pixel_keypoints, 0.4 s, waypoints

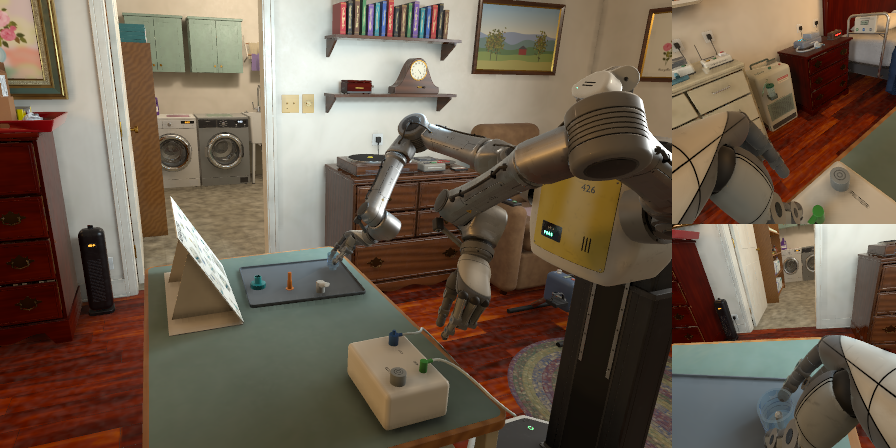R -5 115 1634, -66 74 11, -18 -30 93, 20, tips 14 24 134, 18 73 135, 7 49 67, -11 47 60. L 210 199 923, -40 88 27, -3 -30 95, 17, tips 15 -28 134, 16 -74 136, 7 -47 80, -11 -43 71. Base. Camera 658, 2 -95 -31

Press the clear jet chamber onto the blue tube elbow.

R520510500498550505496546496t505532490i503469489m500500500r500499501 L629592510599662507602675513t500500500i500500500m500500500r500500500 B500500500
